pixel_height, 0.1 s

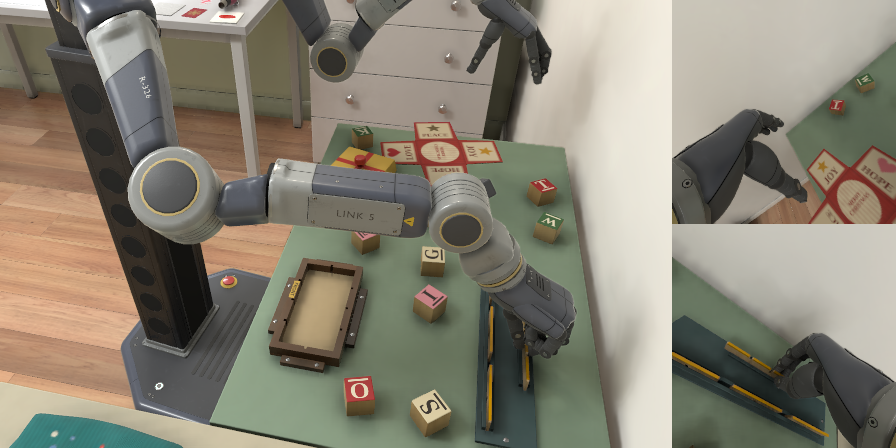R 244 592 464, 0 100 0, 98 0 -22, 0, tips 15 40 125, 24 54 126, 7 54 126, -10 40 63, -21 39 57. L 303 455 962, 0 100 0, -95 0 32, 96, tips 15 12 123, 21 -106 124, 4 -106 125, -13 -107 122, -28 -104 102. Base. Camera 626, 0 65 76, 100 1 0

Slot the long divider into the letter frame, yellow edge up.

R527326062500500500500t501509497i499494498m500495499r500500498l500500498 L504071172500500500500 B500500500
